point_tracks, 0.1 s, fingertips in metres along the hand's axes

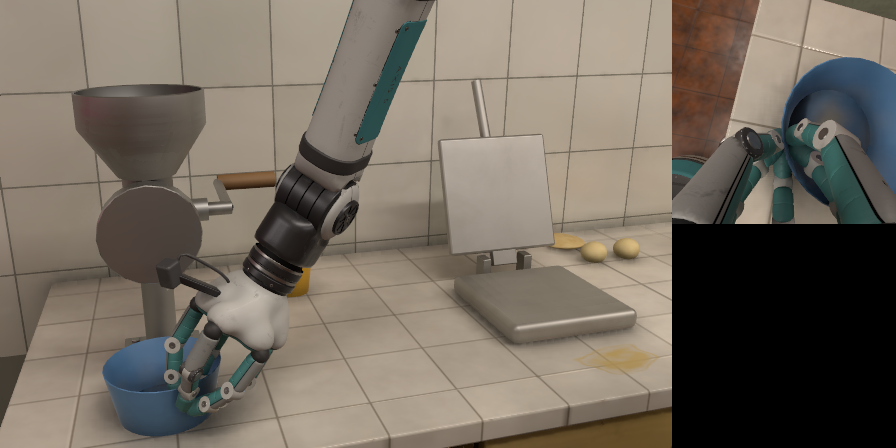R -154 185 708, -53 84 10, 33 10 94, 6, tips 0 -7 147, 13 -2 146, 7 10 146, -9 10 146, -9 -1 147. Camera 428, -1 -96 -29
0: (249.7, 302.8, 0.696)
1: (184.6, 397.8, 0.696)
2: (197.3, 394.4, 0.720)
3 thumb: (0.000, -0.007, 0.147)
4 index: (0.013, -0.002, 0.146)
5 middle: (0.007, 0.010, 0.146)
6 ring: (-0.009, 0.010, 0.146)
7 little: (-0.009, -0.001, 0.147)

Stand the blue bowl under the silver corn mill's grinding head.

0: (250.0, 302.4, 0.696)
1: (186.2, 396.9, 0.699)
2: (196.1, 394.2, 0.717)
3 thumb: (0.000, -0.004, 0.143)
4 index: (0.005, -0.002, 0.141)
5 middle: (0.003, 0.003, 0.141)
6 ring: (-0.004, 0.004, 0.141)
7 little: (-0.001, -0.001, 0.140)
